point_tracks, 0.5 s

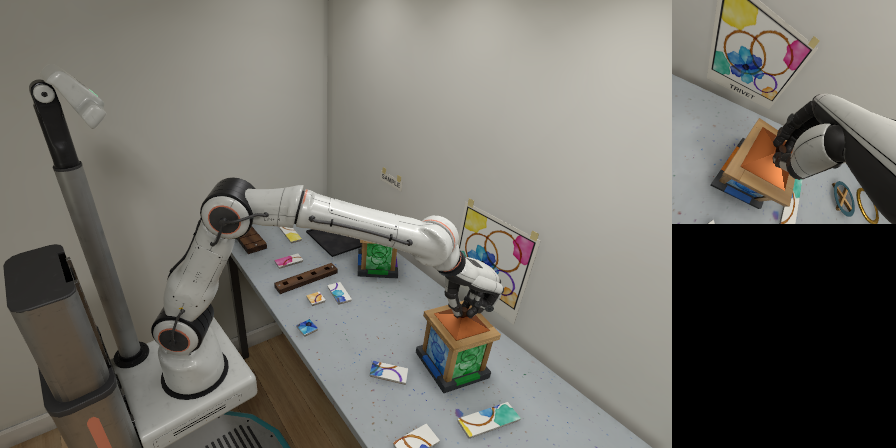R 318 214 1021, 2 85 53, 93 -20 29, 7, tips 21 54 176, 33 82 178, 8 81 177, -14 61 79, -31 60 72. Base. Camera 903, 2 -86 -51
0: (469.6, 270.8, 0.957)
1: (457.4, 309.8, 1.017)
2: (466.5, 307.0, 1.025)
3: (0.021, 0.054, 0.176)
4: (0.033, 0.082, 0.178)
5: (0.008, 0.081, 0.177)
6: (-0.014, 0.061, 0.079)
7: (-0.031, 0.060, 0.072)
base: (0.000, 0.000, 0.000)

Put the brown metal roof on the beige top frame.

0: (469.5, 270.9, 0.957)
1: (456.0, 310.2, 1.015)
2: (467.6, 306.6, 1.025)
3: (0.021, 0.050, 0.177)
4: (0.034, 0.086, 0.178)
5: (0.008, 0.085, 0.178)
6: (-0.015, 0.061, 0.079)
